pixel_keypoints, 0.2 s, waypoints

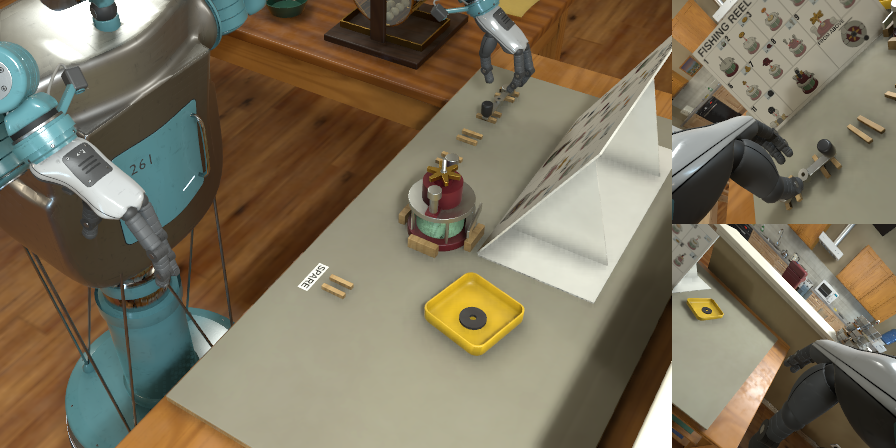R -228 28 902, 3 73 68, 83 36 -42, 96, tips 15 -12 123, 21 106 124, 4 106 125. L 312 -271 1556, 3 73 68, -84 -36 42, 31, tips 15 -24 124, 24 -70 125, 6 -70 125. Base. Camera 944, -3 -73 -68

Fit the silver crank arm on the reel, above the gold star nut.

R268409499t500500500 L669218510653297508671305511t500495500i500505500m500505500 B500500500
